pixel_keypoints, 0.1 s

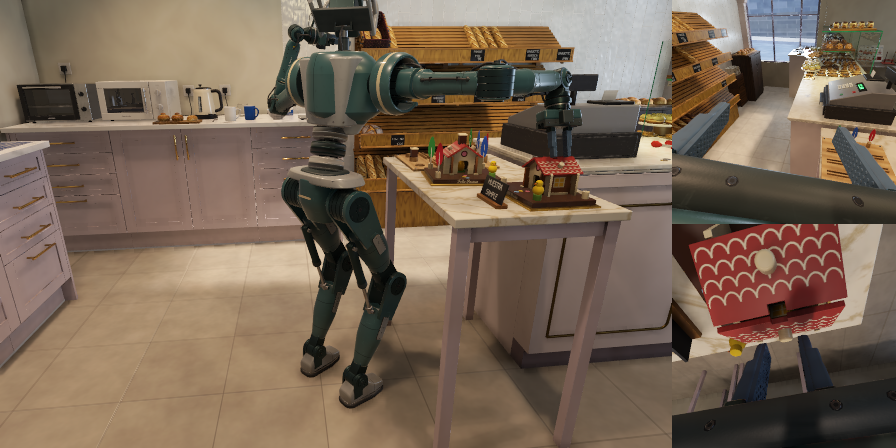R 643 -203 1221, 5 100 0, 99 -5 11, 30. L 31 -787 1828, 94 -1 35, 30 53 -79, 110. Base. Camera 1226, -1 -94 -34

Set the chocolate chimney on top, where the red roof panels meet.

R710313512703375518719375518 L480219500 B500500500
